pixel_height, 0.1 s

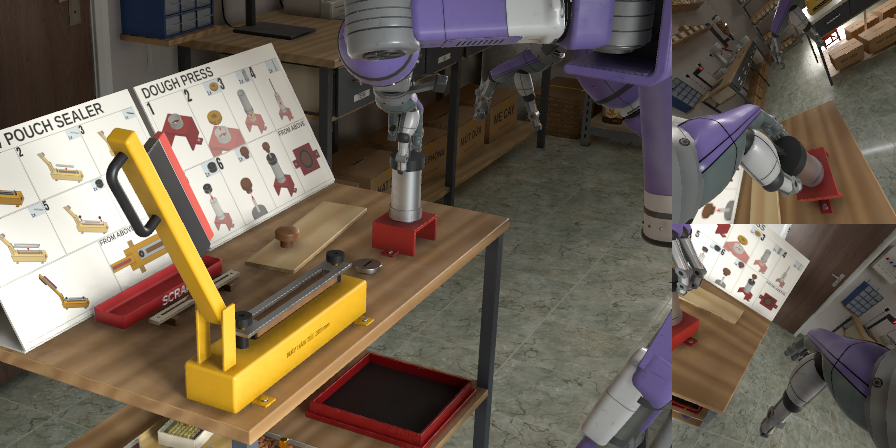R 322 563 1988, 0 100 0, -82 0 57, 96, tips 15 -12 123, 21 106 124, 4 106 125, -13 107 122. L 126 582 1800, -1 100 -1, -24 -1 -97, 63, tips 15 -8 125, 24 -86 126, 6 -86 125, -10 -41 66. Base. Camera 737, 0 36 93, 100 -1 0

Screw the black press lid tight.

R506118174 L407157156501469499499t500500500i500500500m500500500r500500499 B500500500
